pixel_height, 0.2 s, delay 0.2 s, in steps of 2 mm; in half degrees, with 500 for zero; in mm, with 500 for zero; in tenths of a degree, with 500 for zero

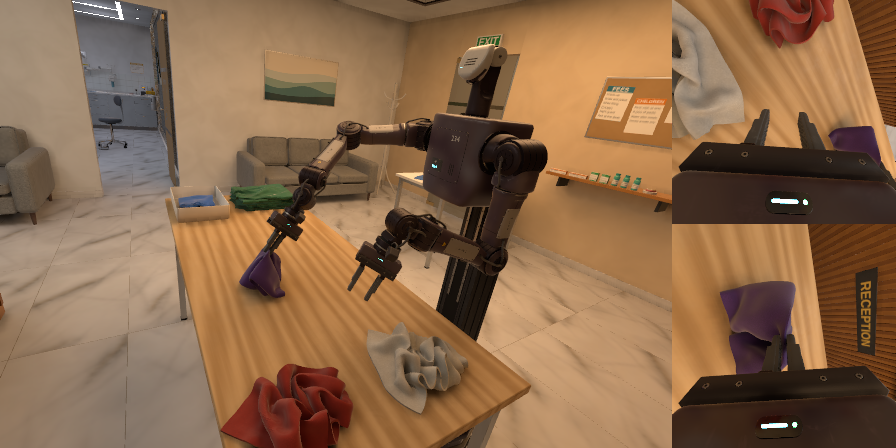R -173 489 960, -48 79 -38, -77 -59 -26, 7. L 111 462 721, -40 91 -13, -90 -37 22, 40. Base. Camera 1423, 4 36 93, 99 -11 0

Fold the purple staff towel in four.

R282253457498500507497 L359290481500500500500 B500500500
